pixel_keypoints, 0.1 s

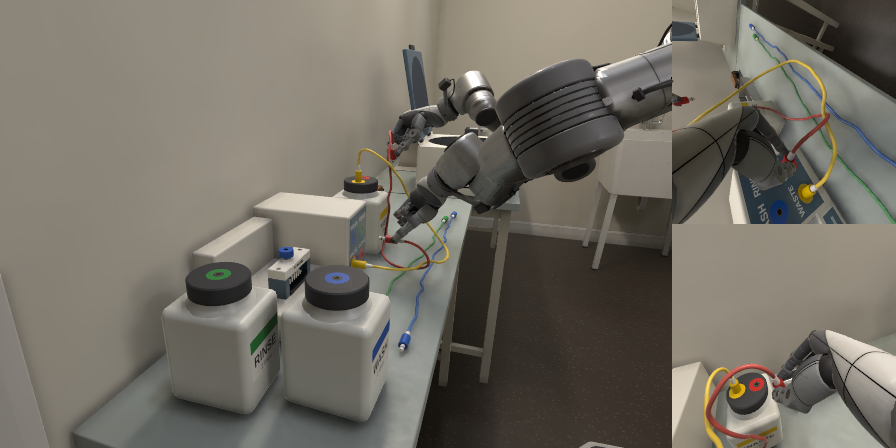R 153 -191 1130, -54 84 -1, -53 -34 78, 3, tips 16 37 134, 20 63 136, 7 49 67, -11 47 60. L 131 28 950, -69 71 15, -15 6 -99, 1, tips 17 -39 133, 17 -64 135, 7 -48 68, -11 -47 60. Base. Camera 452, 0 -94 -33

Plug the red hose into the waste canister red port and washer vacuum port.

R578338519551388512547386507t505537482i504464480m500500500r500500500 L598452510557510524558510516t505463481i508538478m500500500r500500500 B500500500
